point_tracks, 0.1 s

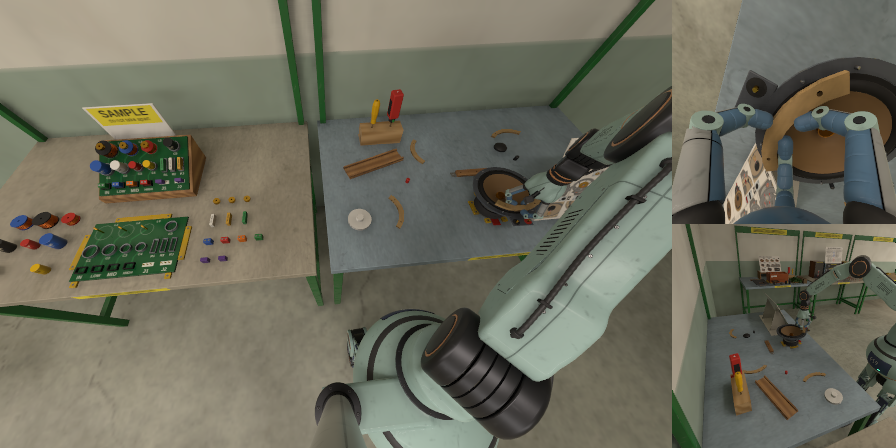R 613 -55 752, 0 49 87, -6 -87 49, 25, tips 0 -22 132, 17 11 131, -16 11 131. Base. Camera 751, 0 -48 -87
0: (547.3, 183.8, 0.647)
1: (520.7, 212.4, 0.741)
2: (514.6, 201.1, 0.763)
3: (0.000, -0.022, 0.132)
4: (0.017, 0.011, 0.131)
5: (-0.016, 0.011, 0.131)
base: (0.000, 0.000, 0.000)

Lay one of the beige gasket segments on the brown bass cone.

0: (548.0, 185.1, 0.646)
1: (520.3, 211.7, 0.743)
2: (516.1, 204.0, 0.758)
3: (0.000, -0.019, 0.130)
4: (0.016, 0.009, 0.130)
5: (-0.015, 0.009, 0.130)
